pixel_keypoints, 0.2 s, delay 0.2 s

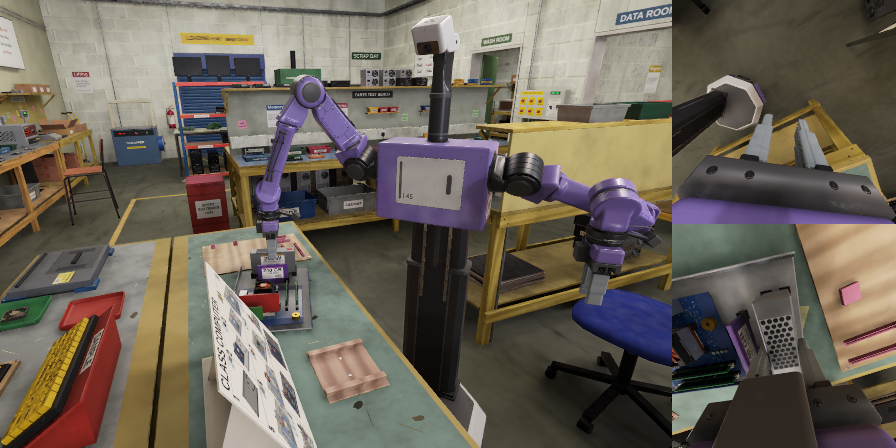R -215 97 1258, 1 94 34, -11 -33 94, 39. L 553 152 803, 1 94 34, -31 33 -89, 33. Base. Camera 599, -2 -94 -34

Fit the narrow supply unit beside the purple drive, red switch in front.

R434494502437545517437542488 L765526500756612500748594500
